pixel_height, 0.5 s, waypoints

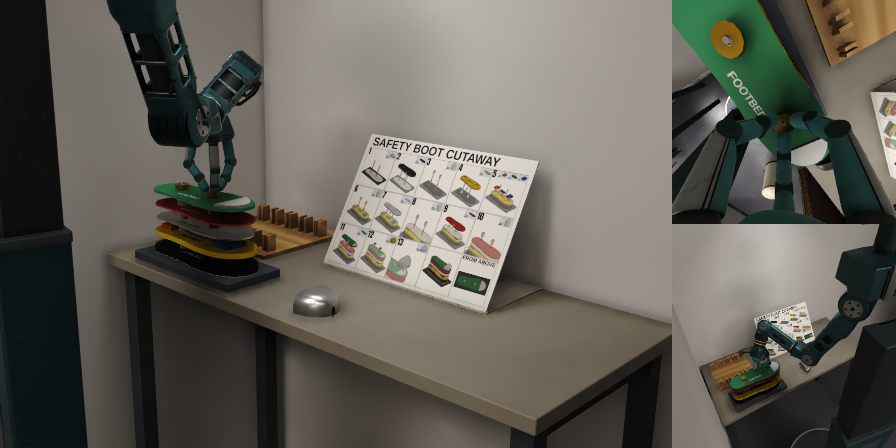R -251 415 1776, 0 100 0, 97 0 -26, 17, tips 0 -16 153, 15 9 153, -15 9 152. Base. Camera 662, 0 27 96, 100 0 0

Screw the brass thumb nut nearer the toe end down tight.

R212188239500619500497t500500500i499499500m502499501 B500500500
